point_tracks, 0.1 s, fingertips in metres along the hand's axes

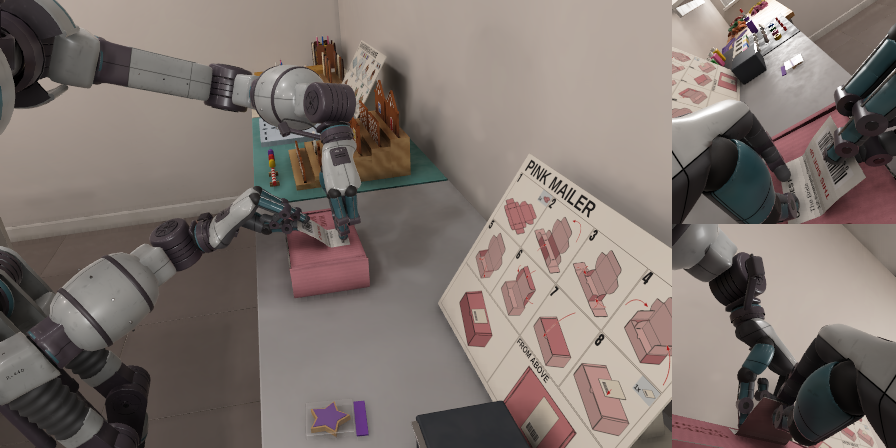R -74 -4 1056, 96 24 17, 29 -73 -61, 0, tips 22 50 152, 27 64 155, 9 56 79. L 13 7 1067, 9 89 45, -23 -42 88, 6, tips 21 -38 153, 24 -75 153, 9 -54 87. Base. Camera 571, -9 -89 -45
0: (237.8, 206.1, 1.035)
1: (296.4, 224.6, 1.062)
2: (299.0, 217.1, 1.050)
3 thumb: (0.022, 0.050, 0.152)
4 index: (0.027, 0.064, 0.155)
5 middle: (0.009, 0.056, 0.079)
10: (335.9, 170.6, 1.013)
11: (339.7, 223.9, 1.078)
12: (342.8, 229.4, 1.055)
13 thumb: (0.021, -0.038, 0.153)
14 index: (0.024, -0.075, 0.153)
15 middle: (0.009, -0.054, 0.087)
base: (0.000, 0.000, 0.000)

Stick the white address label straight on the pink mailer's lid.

0: (238.1, 205.1, 1.034)
1: (296.8, 223.6, 1.061)
2: (299.3, 216.1, 1.049)
3 thumb: (0.022, 0.049, 0.152)
4 index: (0.026, 0.065, 0.155)
10: (336.3, 174.5, 1.016)
11: (340.0, 227.4, 1.081)
12: (343.2, 233.1, 1.058)
13 thumb: (0.022, -0.038, 0.153)
14 index: (0.023, -0.078, 0.154)
15 middle: (0.009, -0.054, 0.085)
